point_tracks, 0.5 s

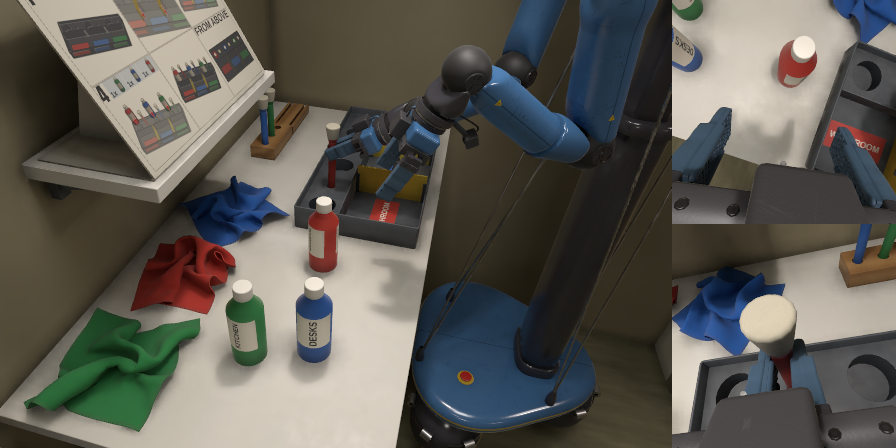R -6 -168 1136, -84 27 48, 25 -59 77, 17. L 89 -85 875, -49 66 56, 8 -61 79, 94. Base. Camera 704, 3 -79 -62
0: (377.9, 131.7, 1.079)
1: (330.2, 154.0, 1.122)
2: (334.2, 146.4, 1.150)
10: (425.3, 123.0, 0.808)
11: (385.1, 159.2, 0.920)
12: (385.3, 193.6, 0.830)
base: (0.000, 0.000, 0.000)

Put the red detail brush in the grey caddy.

0: (377.7, 133.3, 1.081)
1: (331.0, 153.7, 1.131)
2: (333.2, 149.5, 1.146)
10: (425.3, 123.0, 0.808)
11: (385.1, 159.2, 0.920)
12: (385.3, 193.6, 0.831)
